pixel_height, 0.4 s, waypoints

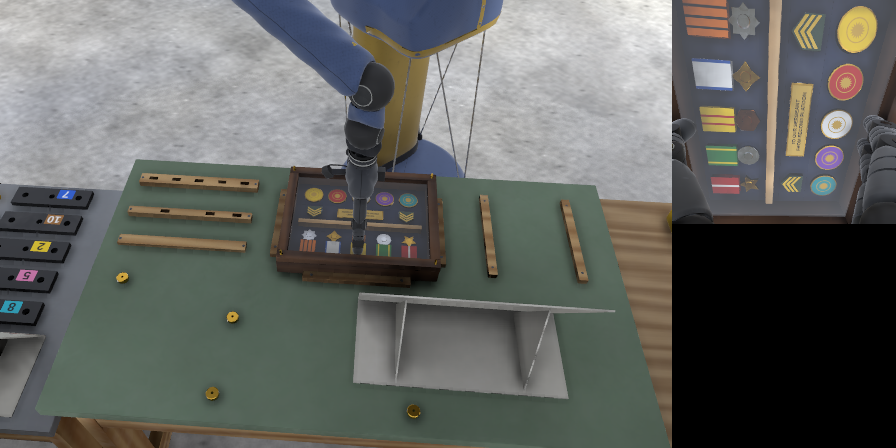R 66 1041 877, 1 100 3, 7 -3 100, 152, tips 0 -110 162, 15 103 172, -15 103 172. Base. Camera 1094, 1 78 63, 100 -1 0

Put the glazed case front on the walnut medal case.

R359212053500500500500t500520515i500487506m500487505 B500500500
